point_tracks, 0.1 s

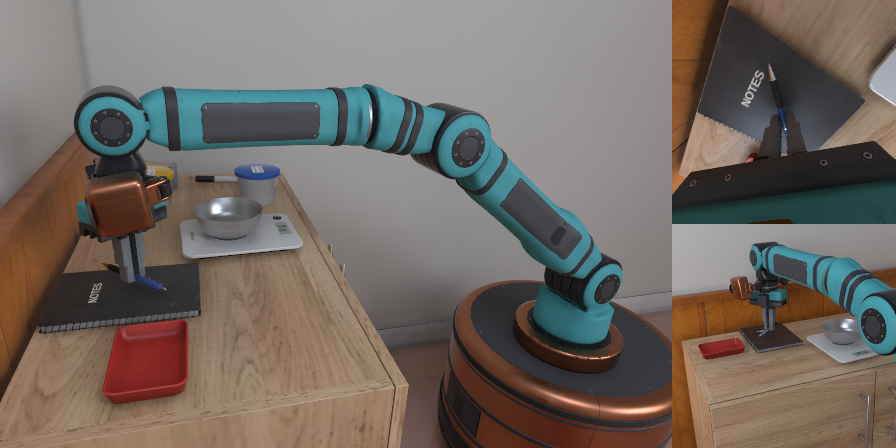R -305 71 706, -5 92 38, 49 -31 81, 9. Camera 403, 5 -92 -39
0: (121.0, 194.4, 0.660)
1: (123.2, 273.9, 0.694)
2: (139.3, 266.4, 0.717)

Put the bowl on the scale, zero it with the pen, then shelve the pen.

0: (122.7, 207.3, 0.666)
1: (117.8, 288.6, 0.692)
2: (146.9, 273.9, 0.735)
